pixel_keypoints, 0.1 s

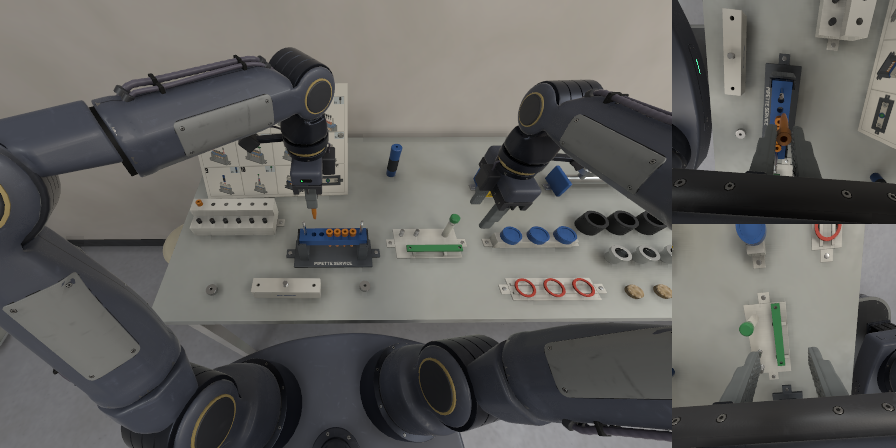R 294 -26 539, 0 56 83, 1 83 -56, 50. L -46 -51 526, 0 57 82, -1 -82 57, 15. Base. Head -6 55. Camera 1406, 0 -57 -82

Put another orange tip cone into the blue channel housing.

R677413500 L477405533482464523481481530 B500500500 E500500
